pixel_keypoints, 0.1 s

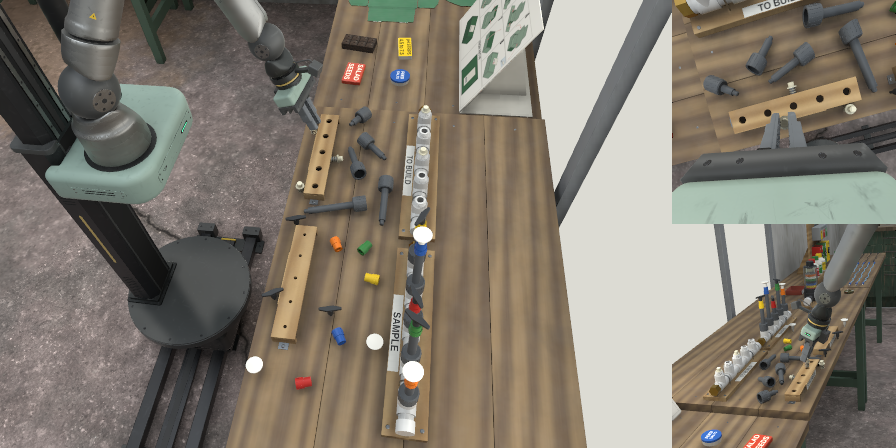R -53 -244 1232, 42 62 66, -32 78 -53, 11. Camera 959, -5 -58 -81

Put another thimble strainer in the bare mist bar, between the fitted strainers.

R469270467494326471492334475
